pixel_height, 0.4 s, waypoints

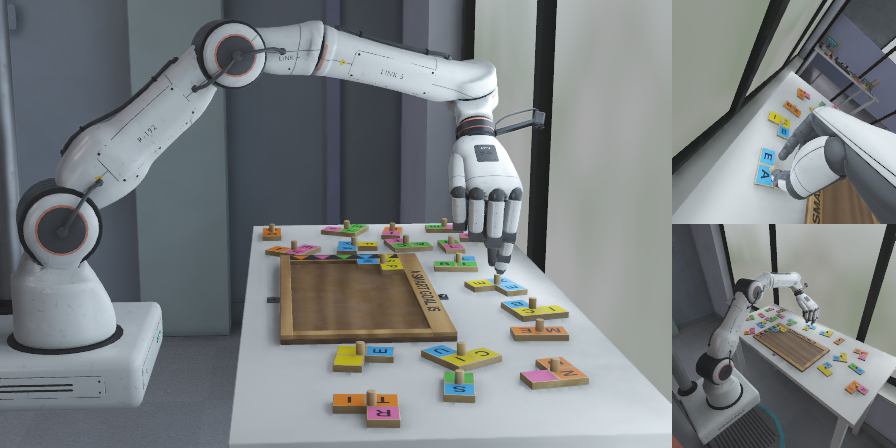R 255 396 1537, 1 100 0, 6 0 -100, 8, tips 21 45 177, 22 87 178, 9 62 105, -14 57 94, -30 55 84. Base. Camera 448, 0 22 98, 100 0 0

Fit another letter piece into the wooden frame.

R496269032500501501498t500503500i500497500m500500500r500500500l500500500 B500500500
